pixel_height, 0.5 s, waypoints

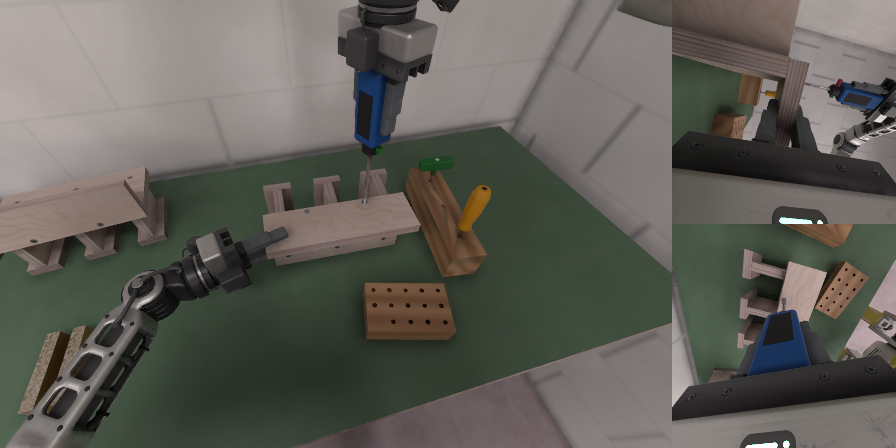R 55 215 380, 0 100 1, 64 0 -76, 42. L -95 396 299, 86 0 51, 0 -100 0, 18. Base. Head 0 50. Camera 535, 0 77 64, 100 0 0

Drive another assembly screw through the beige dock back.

R372133293499501500490 L280238138500500499482 B500500500 E501500
